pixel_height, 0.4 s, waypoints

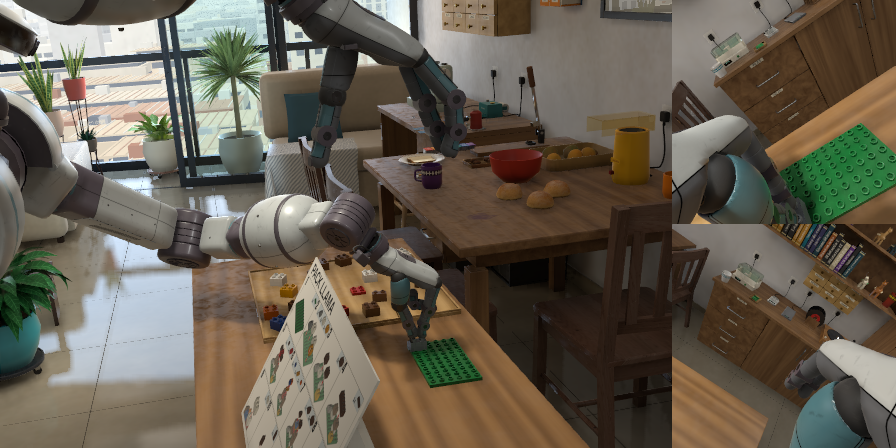R 38 174 827, 0 100 0, 98 0 21, 119, tips 21 -14 152, 30 130 154, 6 130 155. L 109 636 1320, 0 100 -1, -98 0 -19, 0, tips 21 -48 154, 26 -63 155, 9 -56 79. Base. Camera 684, -2 30 95, 100 7 0

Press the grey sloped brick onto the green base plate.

R382145509t500500500 L416320061500500501500t501496499i499500500m500501505 B500500500
